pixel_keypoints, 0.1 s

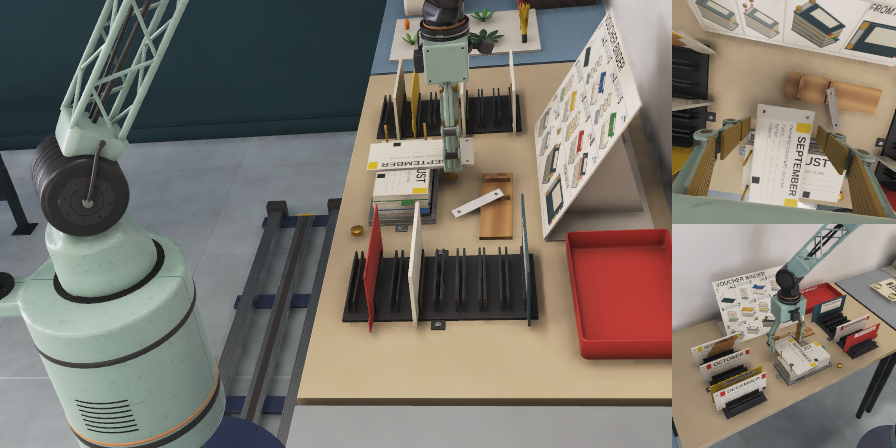R 232 -154 1718, 13 82 55, -11 57 -81, 126. Camera 942, -13 -82 -56

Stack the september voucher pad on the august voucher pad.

R611301500615363492615404508
